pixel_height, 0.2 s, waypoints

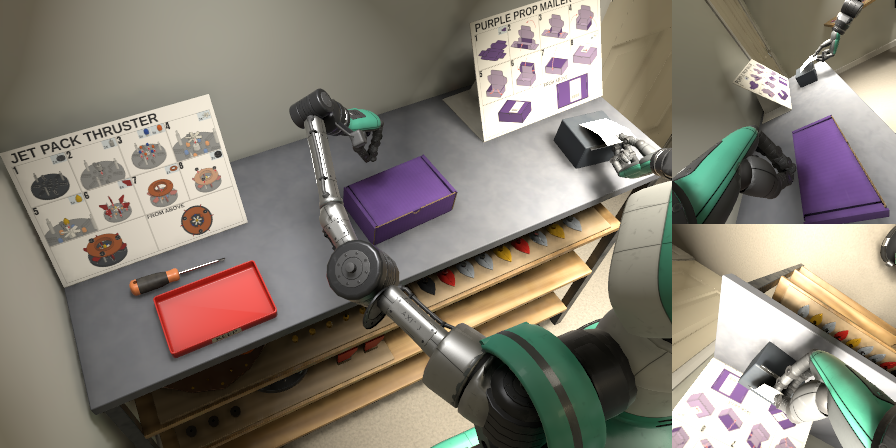R 681 925 968, -29 3 96, 1 100 -3, 0, tips 15 40 124, 24 50 125, 5 51 125, -10 41 60, -21 40 54. L 81 862 854, 16 99 1, -74 13 -66, 0, tips 14 -40 124, 24 -48 125, 7 -50 125, -10 -41 61, -22 -41 55. Base. Camera 1035, 1 79 61, 100 -1 0

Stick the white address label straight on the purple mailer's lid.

R612133154500499500500t502517493i497491496m501492495r500501497l500501497 L369154172t500495498i500498500m500501500r500500500l500500501 B500500500
